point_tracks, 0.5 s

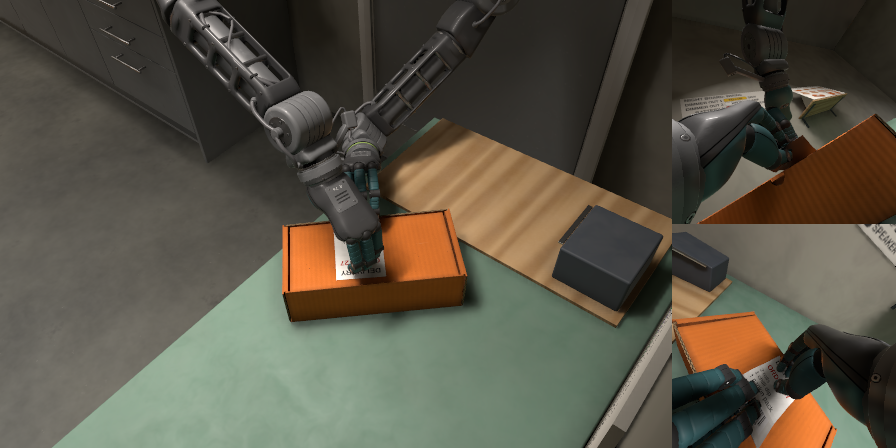R 39 42 884, 11 66 74, 55 58 -60, 12, tips 15 33 124, 21 60 125, 4 60 126, -13 61 122. L 33 -6 929, 5 95 -30, 9 30 95, 0, tips 15 -42 124, 21 -52 125, 4 -52 125, -13 -48 121. Base. Camera 1608, -8 -67 -74
0: (353.8, 196.0, 0.795)
1: (354.4, 244.4, 0.893)
2: (366.5, 257.1, 0.874)
3: (0.015, 0.033, 0.124)
4: (0.021, 0.060, 0.125)
5: (0.004, 0.060, 0.126)
6: (-0.013, 0.061, 0.122)
10: (351.6, 151.1, 0.965)
11: (355.9, 221.1, 0.938)
12: (355.2, 217.3, 0.919)
13: (0.015, -0.042, 0.124)
14: (0.021, -0.052, 0.125)
15: (0.004, -0.052, 0.125)
16: (-0.013, -0.048, 0.121)
base: (0.000, 0.000, 0.000)

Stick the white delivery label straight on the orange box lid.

0: (356.2, 209.2, 0.814)
1: (358.5, 257.3, 0.910)
2: (366.6, 266.0, 0.896)
3: (0.015, 0.033, 0.125)
10: (351.3, 150.8, 0.966)
11: (355.6, 220.7, 0.939)
12: (355.0, 217.0, 0.920)
13: (0.016, -0.053, 0.119)
14: (0.020, -0.045, 0.122)
15: (0.004, -0.048, 0.123)
16: (-0.012, -0.046, 0.121)
